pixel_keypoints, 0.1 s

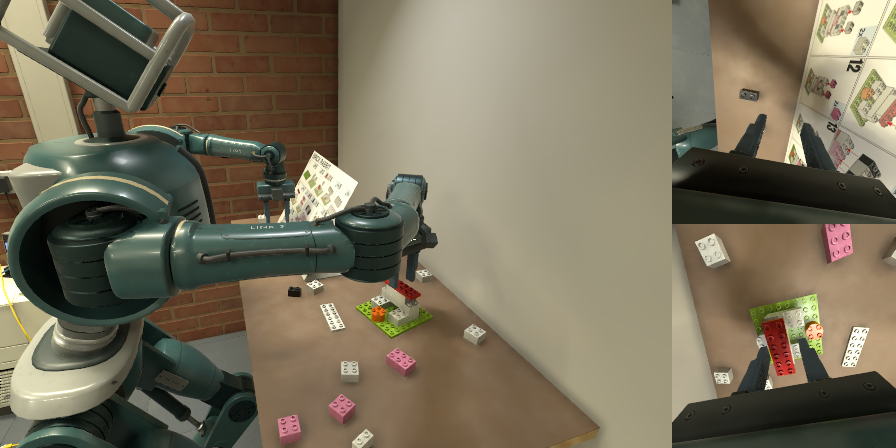R 148 123 810, 0 92 39, -83 22 -51, 41. L -184 -15 1140, -1 92 39, 97 -9 23, 48. Base. Camera 1287, 0 -92 -39

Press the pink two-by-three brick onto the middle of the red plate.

R570515446577584455555599445 L439437500 B500500500
